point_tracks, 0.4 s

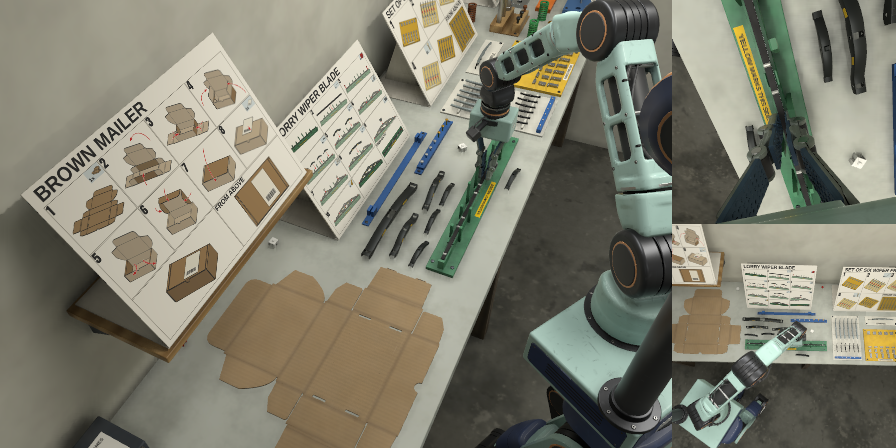R 366 -131 1490, 7 67 74, -89 -30 36, 7. Base. Camera 1926, -7 -68 -73
0: (490.4, 130.8, 1.402)
1: (489.9, 170.8, 1.485)
2: (479.2, 167.9, 1.495)
base: (0.000, 0.000, 0.000)

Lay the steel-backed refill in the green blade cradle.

0: (490.3, 130.9, 1.402)
1: (492.9, 171.7, 1.483)
2: (476.2, 167.1, 1.498)
